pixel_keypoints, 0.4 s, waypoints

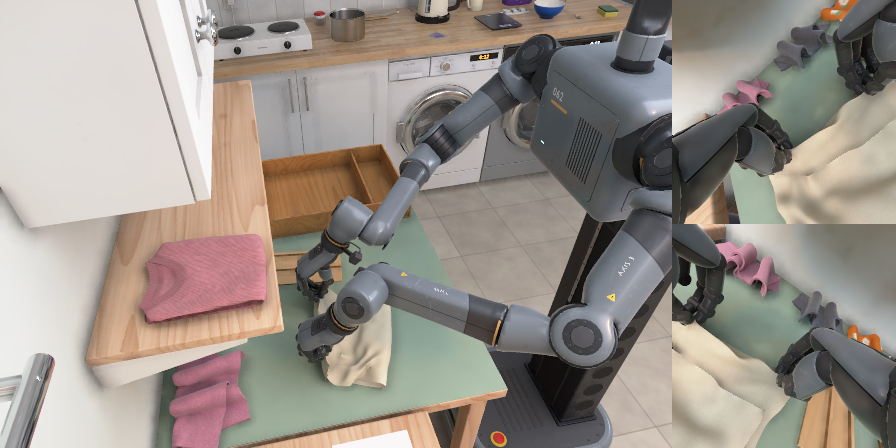R -39 166 1104, 16 79 59, -98 18 4, 0, tips 17 45 121, 24 56 124, 6 56 123, -13 53 121. L -27 266 985, 16 70 69, 99 -11 -12, 0, tips 17 -44 121, 24 -57 124, 6 -53 122, -14 -43 57. Base. Camera 1699, -5 -77 -64

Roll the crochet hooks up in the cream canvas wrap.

R473544498488600498479602498t503516492i499489496m500495498r500501500 L475638498492686499483687499t503482492i499511496m500506497r500500500 B500500500
